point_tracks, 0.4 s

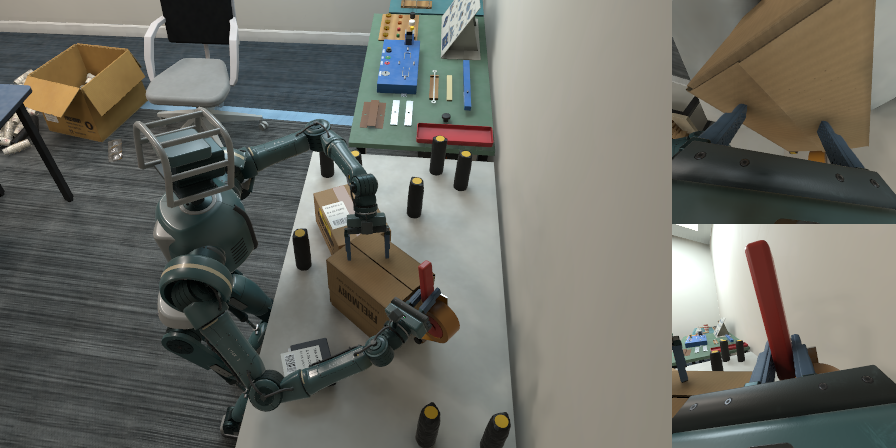R 246 171 1415, 67 -68 29, 66 37 -65, 22. L 94 90 1607, 7 95 29, 100 -6 -3, 99. Base. Camera 1496, -4 -68 -73
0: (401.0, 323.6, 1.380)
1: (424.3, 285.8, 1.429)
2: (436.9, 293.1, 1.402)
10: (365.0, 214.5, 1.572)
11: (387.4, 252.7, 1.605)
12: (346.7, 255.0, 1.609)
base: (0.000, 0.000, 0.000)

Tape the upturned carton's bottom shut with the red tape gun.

0: (399.3, 298.3, 1.379)
1: (425.7, 262.8, 1.420)
2: (431.8, 266.1, 1.407)
10: (365.2, 215.6, 1.575)
11: (387.6, 253.6, 1.609)
12: (346.7, 255.9, 1.612)
